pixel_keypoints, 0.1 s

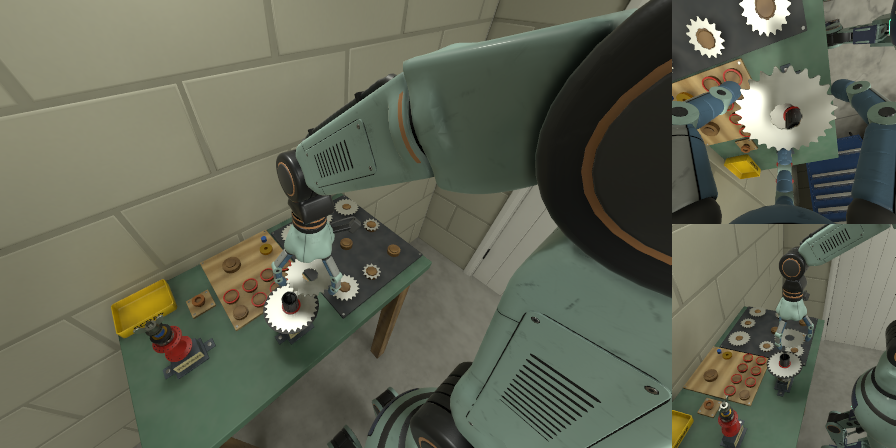R -55 104 550, -6 71 70, -16 68 -71, 101, tips 0 -56 147, 52 30 147, -51 31 146. Base. Camera 645, 0 -70 -71

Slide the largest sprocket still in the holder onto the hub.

R453526450462555450449620461t500505500i493497500m506496500
